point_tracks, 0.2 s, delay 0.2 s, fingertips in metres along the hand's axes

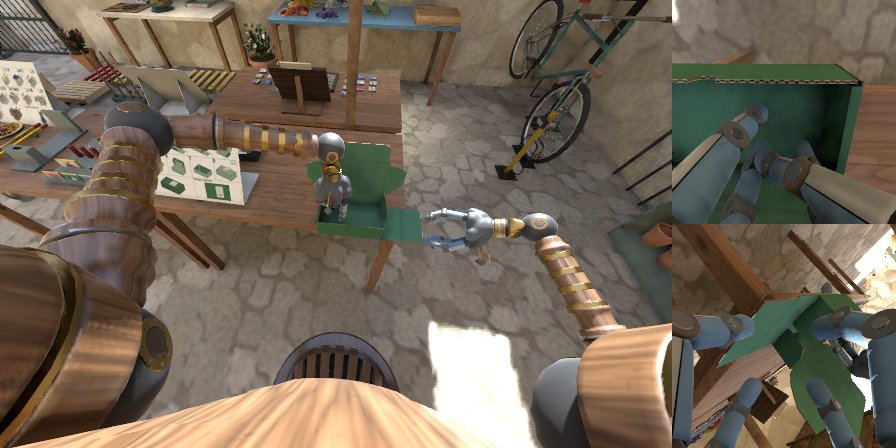R 344 18 802, -80 2 59, -47 -64 -61, 83, tips 0 -53 178, 50 0 177, 0 50 177, -50 0 178. L -5 -47 848, 4 57 82, -79 52 -33, 0, tips 0 -27 161, 32 -5 190, -1 -35 190, -32 -3 190. Base. Camera 1541, 0 -56 -83
0: (470.1, 227.5, 0.731)
1: (434.1, 236.6, 0.833)
2: (428.0, 218.6, 0.770)
3 thumb: (0.000, -0.053, 0.178)
4 index: (0.050, 0.000, 0.177)
5 middle: (0.000, 0.050, 0.177)
6 ring: (-0.050, 0.000, 0.178)
10: (332.1, 188.6, 0.750)
11: (331.6, 212.0, 0.845)
12: (335.8, 209.4, 0.851)
13 thumb: (0.000, -0.027, 0.161)
14 index: (0.032, -0.005, 0.190)
15 middle: (-0.001, -0.035, 0.190)
16 ring: (-0.032, -0.003, 0.190)
base: (0.000, 0.000, 0.000)

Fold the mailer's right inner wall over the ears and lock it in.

0: (469.3, 229.4, 0.740)
1: (433.5, 237.5, 0.841)
2: (428.0, 221.2, 0.782)
3 thumb: (0.000, -0.047, 0.179)
4 index: (0.046, 0.000, 0.179)
5 middle: (0.000, 0.046, 0.179)
6 ring: (-0.046, 0.000, 0.179)
10: (332.4, 192.8, 0.766)
11: (331.9, 215.2, 0.862)
12: (335.9, 212.6, 0.868)
13 thumb: (0.000, -0.029, 0.159)
14 index: (0.033, -0.005, 0.189)
15 middle: (-0.001, -0.036, 0.190)
